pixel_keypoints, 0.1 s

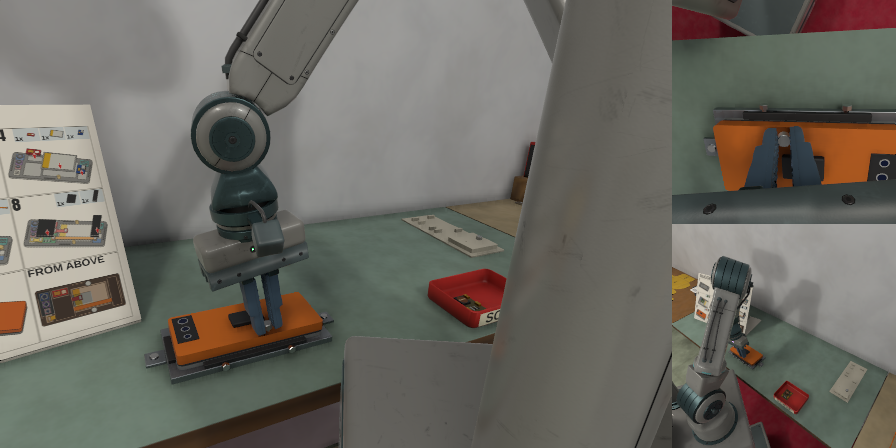R -83 113 498, 9 91 41, -86 28 -42, 10. Base. Camera 325, 5 -94 -34

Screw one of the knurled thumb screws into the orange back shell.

R425501515442636502421645503 B500500500
